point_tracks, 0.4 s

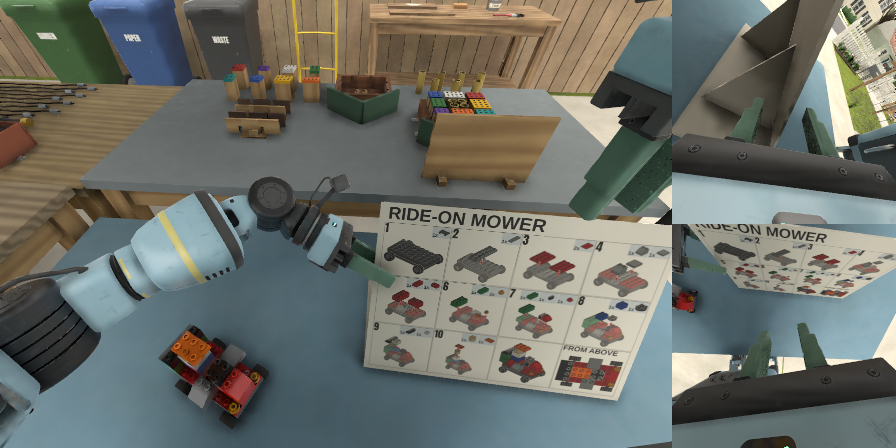R 226 -21 238, 0 70 72, 98 -14 14, 35. L 78 74 471, 86 50 6, -9 27 -96, 50. Base. Head -7 46. Camera 1297, 0 -70 -72
0: (769.6, 22.0, 0.152)
1: (583.7, 201.7, 0.235)
2: (640.9, 192.8, 0.242)
10: (318.7, 232.2, 0.464)
11: (385.0, 279.3, 0.437)
12: (382.1, 260.7, 0.504)
base: (0.000, 0.000, 0.000)
head: (-0.120, 0.799)

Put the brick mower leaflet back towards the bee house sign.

0: (769.2, 21.8, 0.152)
1: (583.4, 201.6, 0.235)
2: (640.7, 192.7, 0.242)
10: (288.0, 214.7, 0.460)
11: (352.9, 261.2, 0.433)
12: (354.4, 244.9, 0.501)
head: (-0.118, 0.798)
